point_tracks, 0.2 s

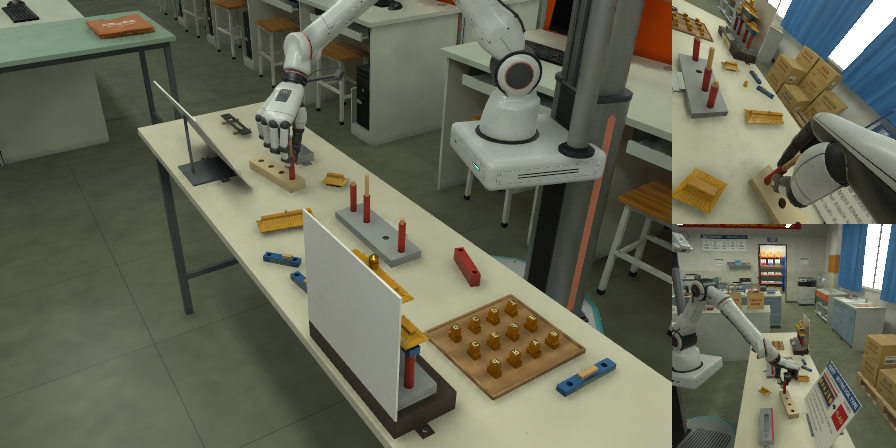R -120 -171 1632, 2 88 47, -43 43 -79, 1, tips 22 50 176, 23 82 178, 9 62 100, -14 57 89, -30 56 80. Base. Camera 781, -2 -86 -52
0: (286.8, 114.1, 1.575)
1: (291.3, 156.6, 1.640)
2: (287.5, 159.4, 1.624)
3: (0.022, 0.050, 0.176)
4: (0.023, 0.082, 0.178)
5: (0.009, 0.062, 0.100)
6: (-0.014, 0.057, 0.089)
7: (-0.030, 0.056, 0.080)
base: (0.000, 0.000, 0.000)

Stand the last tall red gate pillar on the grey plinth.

0: (286.4, 108.5, 1.568)
1: (290.9, 151.5, 1.632)
2: (287.2, 154.1, 1.616)
3: (0.022, 0.061, 0.173)
4: (0.025, 0.071, 0.175)
5: (0.009, 0.062, 0.096)
6: (-0.014, 0.058, 0.085)
7: (-0.029, 0.057, 0.077)
